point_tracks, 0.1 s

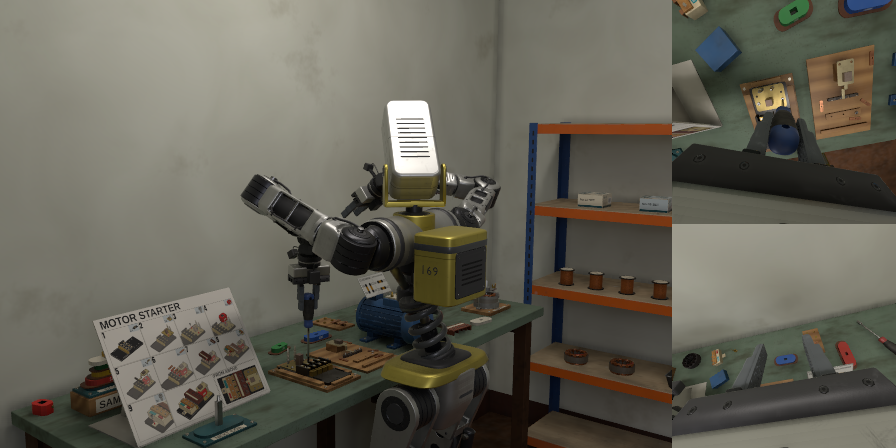R 49 -36 2287, -59 54 60, 66 -11 74, 50. L -81 233 2067, -4 97 23, 91 -6 41, 32. Base. Camera 717, 0 -99 -14
0: (373.9, 190.2, 2.215)
1: (343.2, 212.8, 2.260)
2: (357.5, 210.7, 2.313)
10: (308.3, 264.1, 2.039)
11: (315.2, 303.3, 2.077)
12: (298.4, 305.1, 2.056)
base: (0.000, 0.000, 0.000)

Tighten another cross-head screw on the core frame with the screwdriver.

0: (373.7, 190.2, 2.215)
1: (343.1, 212.8, 2.261)
2: (357.4, 210.7, 2.313)
10: (305.9, 265.3, 2.038)
11: (314.4, 305.5, 2.064)
12: (299.6, 305.2, 2.068)
